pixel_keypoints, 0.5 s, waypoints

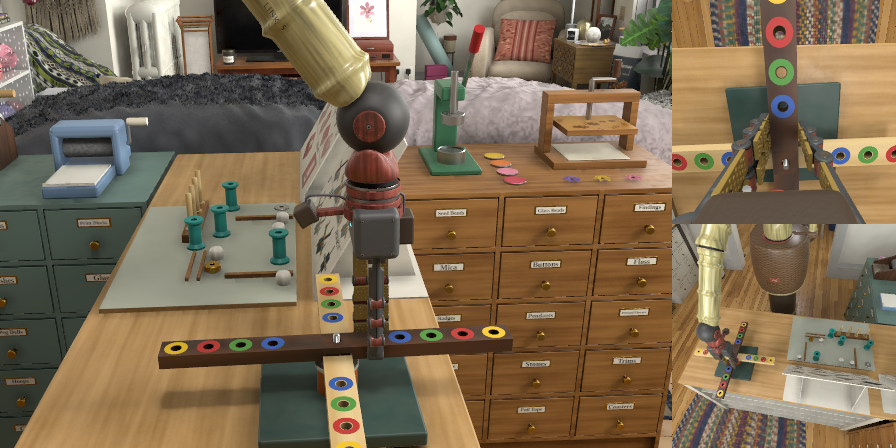R 47 139 942, 2 93 36, 6 36 -93, 35. Base. Camera 574, -1 -93 -37

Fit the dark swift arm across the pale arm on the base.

R532528511533652496536674508 B500500500
